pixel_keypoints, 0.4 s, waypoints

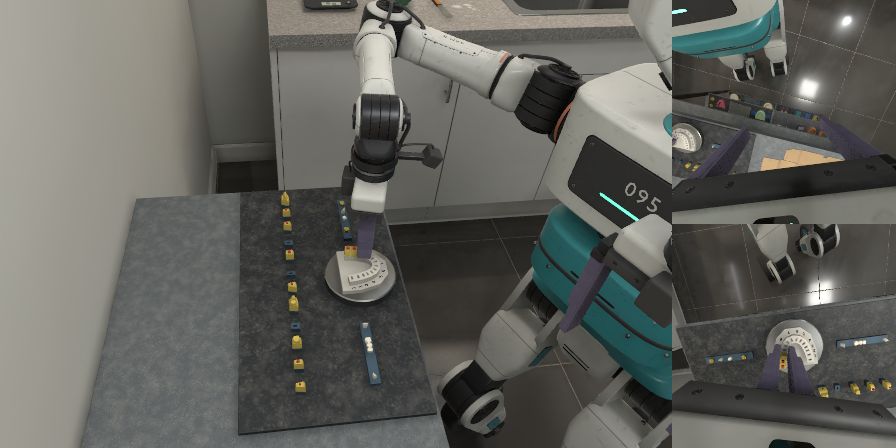R 50 38 899, -3 71 70, -16 69 -71, 13. L 305 153 558, -3 72 70, 51 61 -61, 128. Camera 1584, 3 -72 -70

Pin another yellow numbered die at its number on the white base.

R532458507528527504527545509 L837609500
